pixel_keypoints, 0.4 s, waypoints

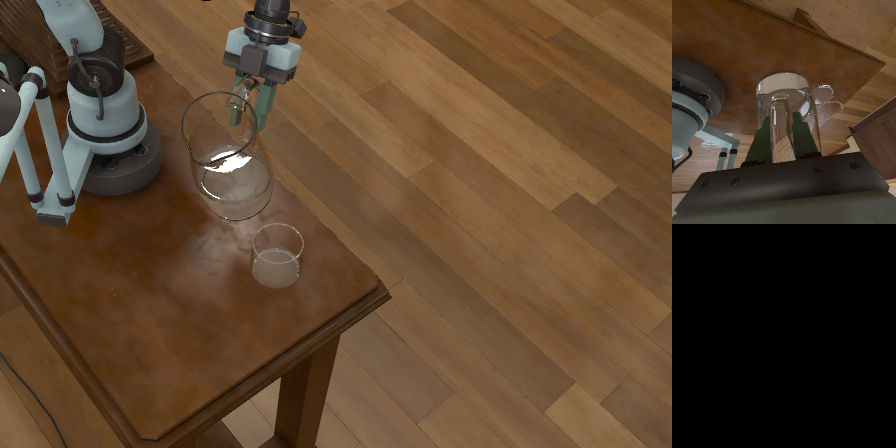R -130 -156 1108, -25 87 43, 93 33 -13, 25. Camera 947, 12 -63 -77

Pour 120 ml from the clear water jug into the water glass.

R469222466448329490460336491
